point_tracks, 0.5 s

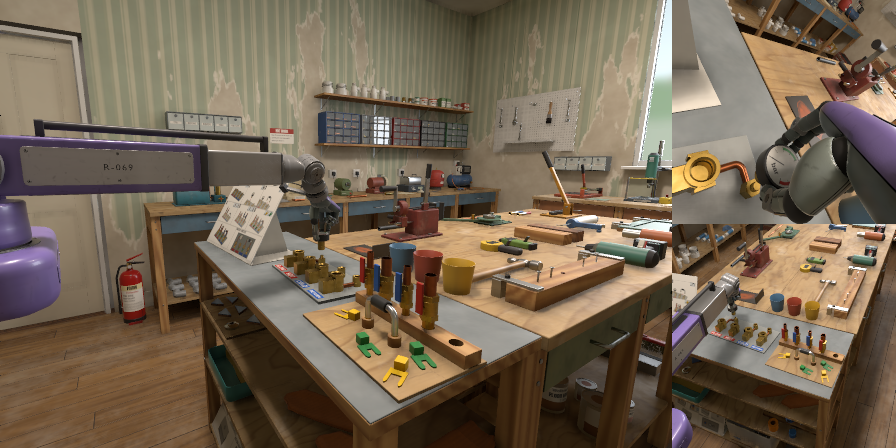R -46 33 1051, 0 98 17, 36 -16 92, 43, tips 15 17 122, 24 75 123, 6 75 122, -8 28 64, -17 31 56. Base. Camera 323, 0 -98 -18
0: (319.9, 194.7, 1.030)
1: (315.9, 235.7, 1.023)
2: (324.0, 231.8, 1.080)
3: (0.015, 0.017, 0.122)
4: (0.024, 0.075, 0.123)
5: (0.006, 0.075, 0.122)
6: (-0.008, 0.028, 0.064)
7: (-0.017, 0.031, 0.056)
base: (0.000, 0.000, 0.000)

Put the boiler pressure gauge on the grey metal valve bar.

0: (320.9, 202.2, 1.025)
1: (316.9, 242.9, 1.023)
2: (323.9, 239.8, 1.067)
3: (0.017, 0.039, 0.117)
4: (0.022, 0.064, 0.121)
5: (0.006, 0.064, 0.119)
7: (-0.017, 0.031, 0.057)
